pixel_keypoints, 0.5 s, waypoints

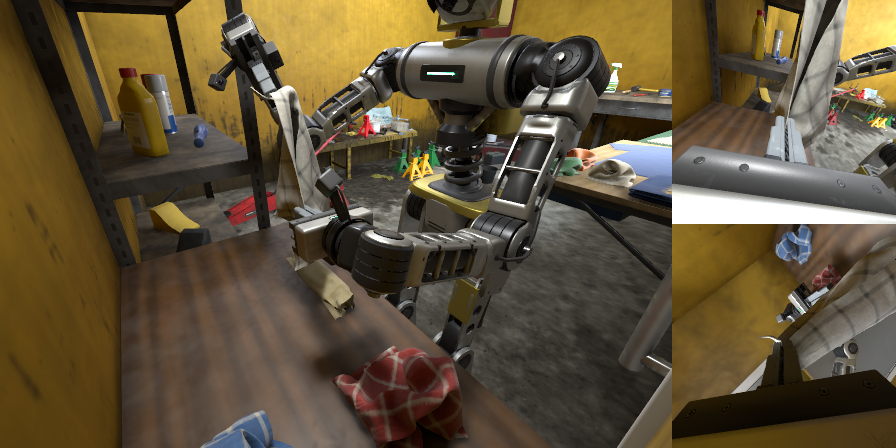R -106 -212 517, 38 76 -53, 23 47 85, 3. L -54 -17 531, -51 -29 81, 85 -25 45, 2. Base. Camera 1269, -2 -89 -46

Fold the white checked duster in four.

R417252506432299509436312501 L508510492474478494460484487 B500500500
